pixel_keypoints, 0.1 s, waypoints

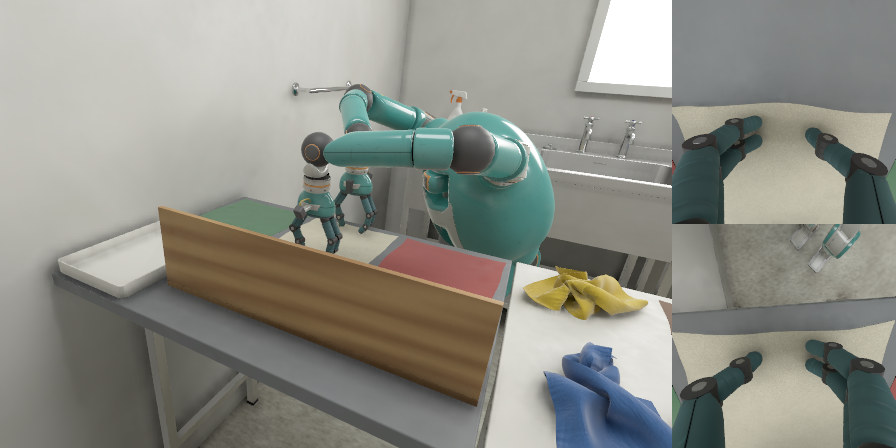R 46 0 1064, -5 92 39, 88 22 -42, 47, tips 0 -33 146, 12 32 147, -12 31 147. L -51 60 906, -6 92 38, -87 -23 43, 47, tips 0 32 145, 12 -32 147, -12 -32 146. Base. Camera 425, 5 -92 -38

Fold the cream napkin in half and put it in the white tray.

R519437501504495503528506500t500500500i500500500m500500500 L479467502466534500489545503t500500500i500500500m500500500 B500500500
